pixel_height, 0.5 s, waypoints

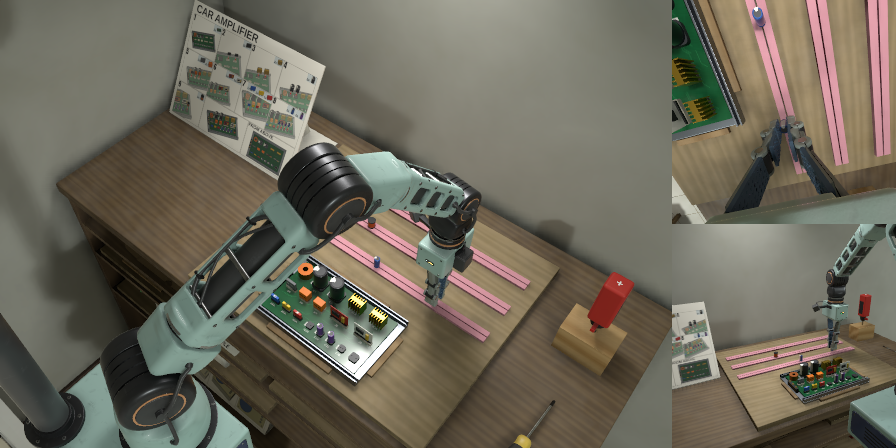R 193 1099 738, 0 100 0, 64 0 77, 11. Base. Camera 1170, 0 77 64, 100 0 0

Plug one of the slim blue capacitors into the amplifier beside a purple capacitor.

R366313119500500500489
